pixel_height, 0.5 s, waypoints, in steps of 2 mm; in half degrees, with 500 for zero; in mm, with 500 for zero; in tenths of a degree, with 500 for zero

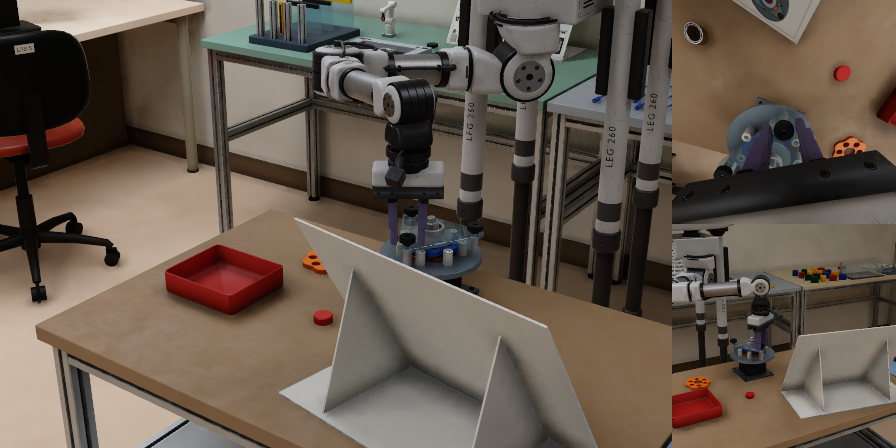R 105 670 1476, 0 100 0, -100 0 7, 32. Base. Camera 1591, -1 40 92, 100 1 0

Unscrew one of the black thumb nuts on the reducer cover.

R407234461500596500500 B500500500
